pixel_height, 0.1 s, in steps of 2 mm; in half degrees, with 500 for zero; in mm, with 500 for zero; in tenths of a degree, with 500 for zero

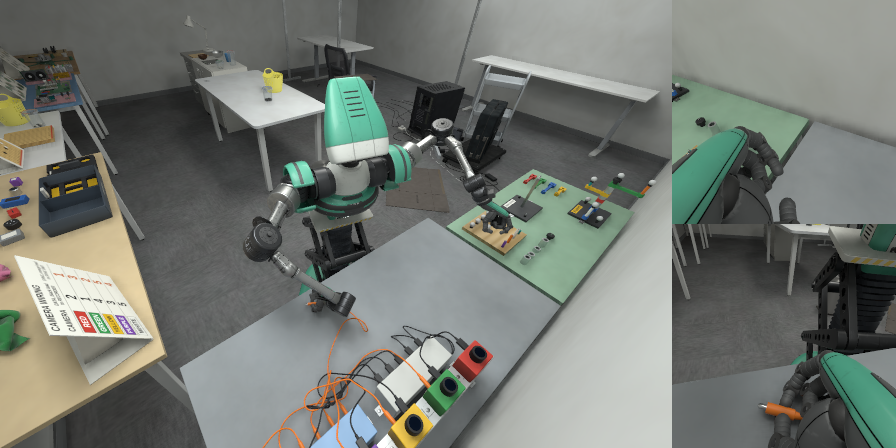R -70 964 588, -50 86 -4, -8 0 100, 0, tips 18 35 106, 20 55 108, 6 45 63, -10 42 56, -22 41 51. L 643 758 782, -2 88 -48, -100 0 4, 14, tips 17 -27 107, 17 -68 108, 6 -43 74, -10 -40 66, -21 -39 59. Base. Camera 1748, 2 68 74, 100 -2 0

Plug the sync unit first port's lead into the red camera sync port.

R311301402500500500501t500504498i499496498m500500500r500502499l500501499 L494234495500500500499t500500500i500500500m500500500r500500500l500500500
